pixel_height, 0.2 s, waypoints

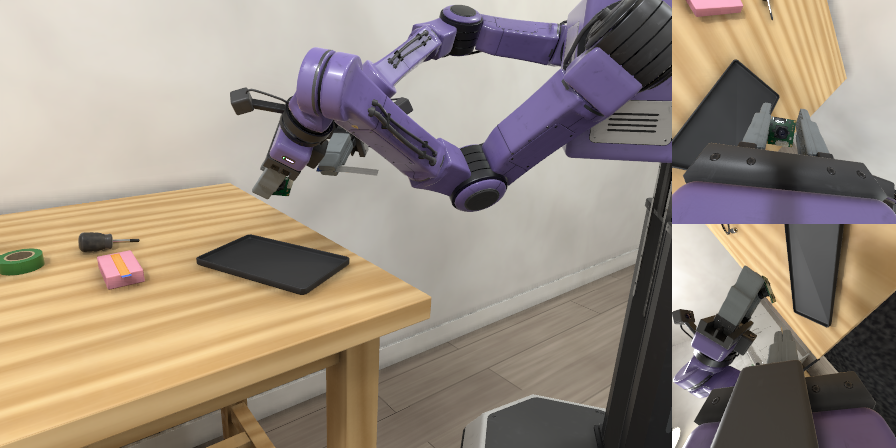R -10 163 758, -35 54 -76, 25 84 48, 0. L -106 175 725, -48 69 54, 17 -54 83, 37. Camera 309, 0 33 95, 100 0 0

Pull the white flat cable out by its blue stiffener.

R329159150486505490500 L249197114487478496494
